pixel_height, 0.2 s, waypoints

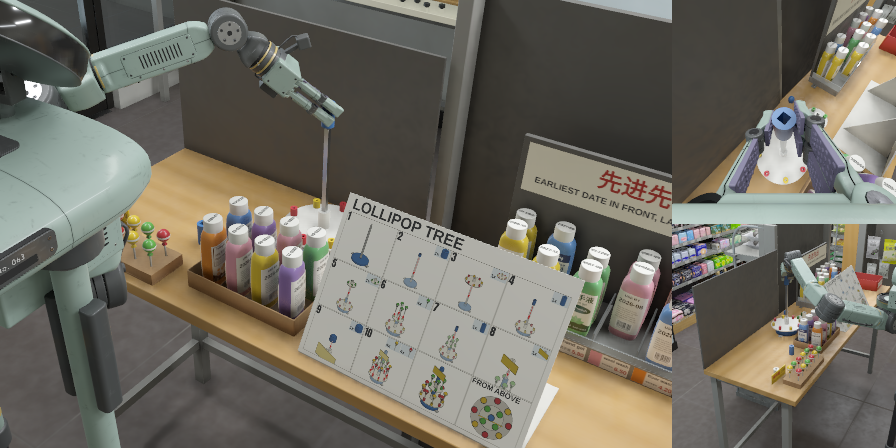R 11 624 1344, 76 64 8, 11 -1 -99, 24. Base. Camera 946, 2 55 83, 100 -4 0

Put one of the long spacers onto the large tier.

R327116305500500500491 B500500500
